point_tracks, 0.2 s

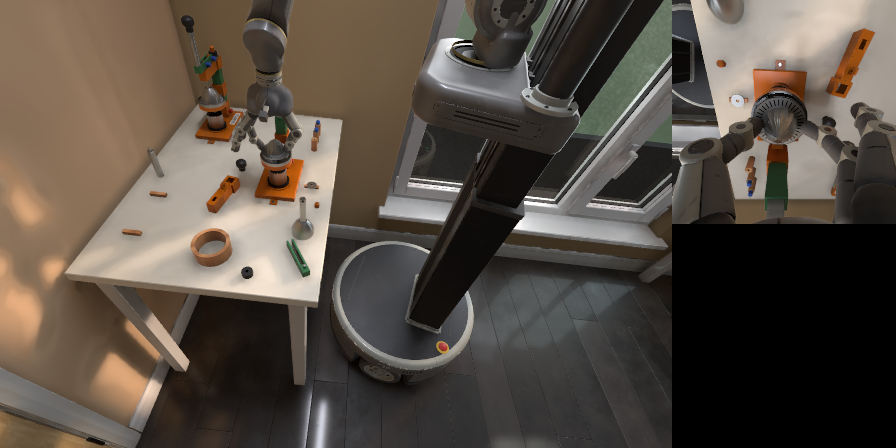R -175 -222 877, -10 65 75, -99 -13 -2, 53, tips 0 -42 175, 30 96 176, 0 34 177, -30 96 176. Base. Camera 1426, 8 -67 -74
0: (269.5, 102.4, 0.787)
1: (284.8, 144.8, 0.877)
2: (258.9, 141.2, 0.876)
3: (0.000, -0.042, 0.175)
4: (0.030, 0.096, 0.176)
5: (0.000, 0.034, 0.177)
6: (-0.030, 0.096, 0.176)
base: (0.000, 0.000, 0.000)

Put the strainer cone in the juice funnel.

0: (269.6, 104.7, 0.791)
1: (282.3, 146.3, 0.882)
2: (261.6, 143.5, 0.881)
3: (0.000, -0.032, 0.174)
4: (0.030, 0.097, 0.175)
5: (0.000, 0.020, 0.174)
base: (0.000, 0.000, 0.001)
